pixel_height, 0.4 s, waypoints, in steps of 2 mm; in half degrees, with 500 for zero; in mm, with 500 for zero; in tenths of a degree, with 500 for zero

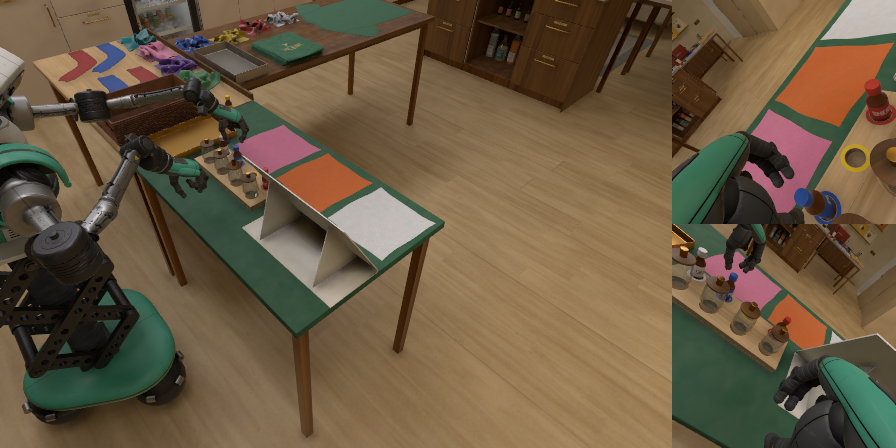R -408 800 971, 1 100 0, 74 -1 67, 31, tips 15 24 124, 24 69 125, 6 70 126, -10 41 66, -21 39 59. L -346 846 1316, 0 100 -1, -95 0 -30, 30, tips 15 -24 125, 24 -70 125, 6 -69 125, -10 -41 66, -21 -39 59. Base. Camera 1792, 1 69 72, 100 -2 0

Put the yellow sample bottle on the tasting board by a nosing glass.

R190189496500500500501t500499500m500501500r500500500l500500500 L218126495500494500499t500501500i500500500m500500500r500500500l500500499 B500500500
